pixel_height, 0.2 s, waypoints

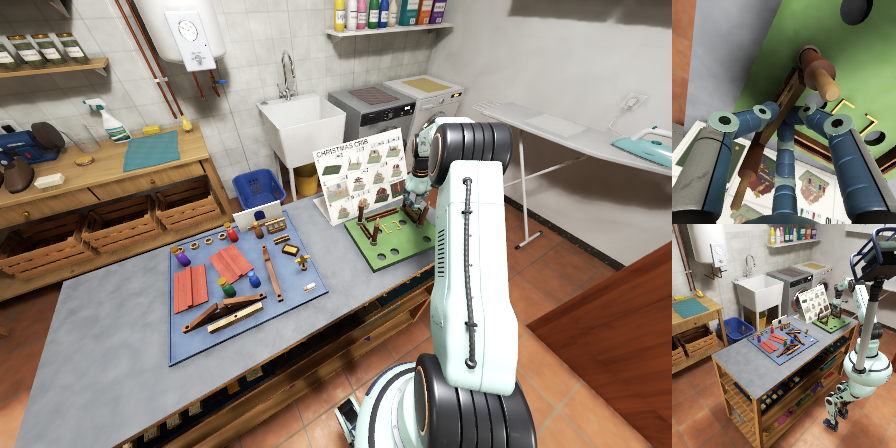R 305 586 654, 12 99 2, -91 11 -41, 4, tips 0 -14 147, 7 6 145, -6 6 146. Base. Camera 684, 0 73 69, 100 0 0

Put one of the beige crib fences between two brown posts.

R413205092500500500496t500510495i493495496m508494495 B500500500
